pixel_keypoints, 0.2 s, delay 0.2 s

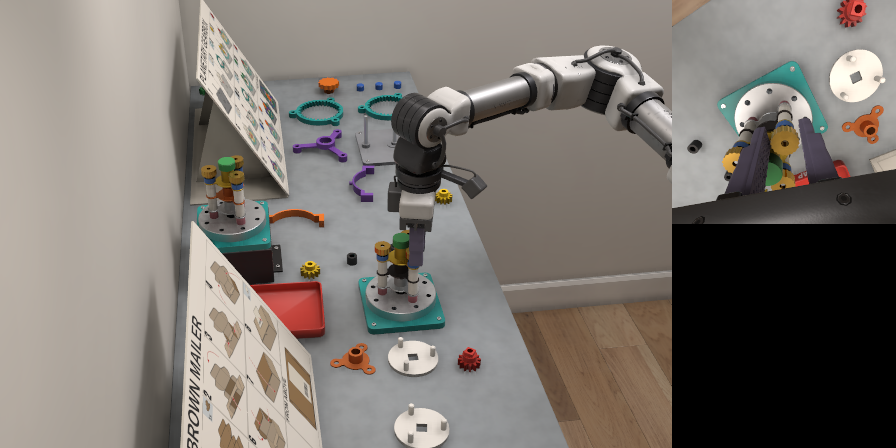R 125 41 1408, 3 84 55, -15 55 -82, 29. Base. Camera 1740, -3 -83 -55

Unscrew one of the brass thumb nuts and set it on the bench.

R580441498591533491565548505 B500500500
